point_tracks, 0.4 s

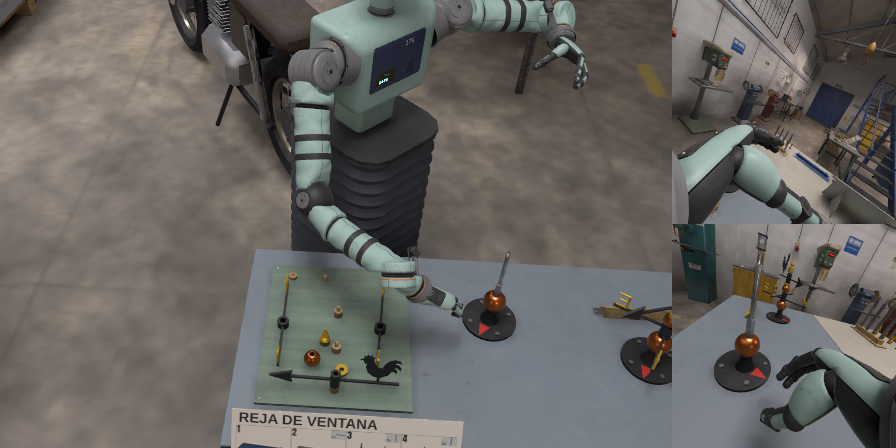R 260 197 1652, 19 37 91, 88 34 -32, 37, tips 13 15 105, 20 66 106, 6 64 105. L 498 -338 1562, -62 71 -34, -76 -44 47, 81, tips 13 10 103, 18 -89 104, 3 -89 105. Base. Camera 2124, 4 -73 -68
0: (441.6, 291.7, 1.543)
1: (432.9, 301.3, 1.661)
2: (455.3, 310.4, 1.642)
3: (0.013, 0.015, 0.105)
4: (0.020, 0.066, 0.106)
5: (0.006, 0.064, 0.105)
10: (582.5, 40.3, 1.603)
11: (535.8, 65.6, 1.586)
12: (576.5, 80.9, 1.539)
13: (0.013, 0.010, 0.103)
14: (0.018, -0.089, 0.104)
15: (0.003, -0.089, 0.105)
base: (0.000, 0.000, 0.000)

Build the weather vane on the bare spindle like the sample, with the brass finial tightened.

0: (409.1, 302.2, 1.533)
1: (401.8, 310.1, 1.652)
2: (424.7, 319.1, 1.635)
3: (0.013, 0.014, 0.105)
4: (0.020, 0.065, 0.106)
5: (0.006, 0.065, 0.105)
10: (582.6, 40.3, 1.603)
11: (535.9, 65.7, 1.586)
12: (576.7, 80.9, 1.539)
